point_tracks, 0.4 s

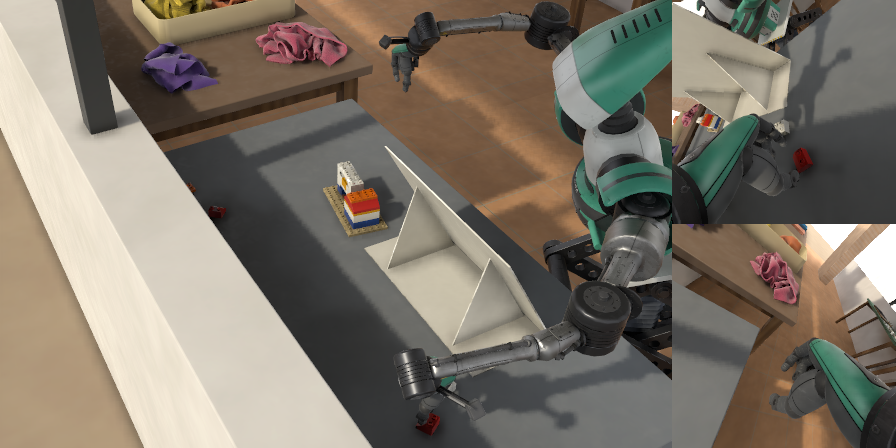R 173 -377 2140, 1 78 63, -32 -59 74, 24, tips 15 20 125, 16 74 125, 6 43 74, -10 40 66, -21 39 60. L 165 319 1407, -11 73 67, -54 53 -66, 26, tips 15 -18 124, 15 -75 125, 7 -43 74, -10 -40 66, -21 -39 59. Base. Camera 1189, 0 -78 -63
0: (402.4, 39.2, 2.065)
1: (403.5, 84.7, 2.124)
2: (397.2, 77.0, 2.157)
3: (0.015, 0.020, 0.125)
4: (0.016, 0.074, 0.125)
5: (0.006, 0.043, 0.074)
6: (-0.010, 0.040, 0.066)
7: (-0.021, 0.039, 0.060)
10: (443.5, 363.8, 1.326)
11: (423.6, 414.9, 1.392)
12: (435.7, 397.1, 1.423)
13: (0.015, -0.018, 0.124)
14: (0.015, -0.075, 0.125)
15: (0.007, -0.043, 0.074)
16: (-0.010, -0.040, 0.066)
17: (-0.021, -0.039, 0.059)
base: (0.000, 0.000, 0.000)

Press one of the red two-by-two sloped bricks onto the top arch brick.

0: (402.4, 39.2, 2.065)
1: (403.6, 84.8, 2.125)
2: (397.3, 77.1, 2.157)
4: (0.016, 0.073, 0.125)
6: (-0.010, 0.040, 0.065)
7: (-0.021, 0.039, 0.059)
10: (443.6, 368.8, 1.336)
11: (423.9, 419.5, 1.402)
12: (435.9, 401.7, 1.432)
14: (0.015, -0.076, 0.125)
17: (-0.021, -0.039, 0.060)
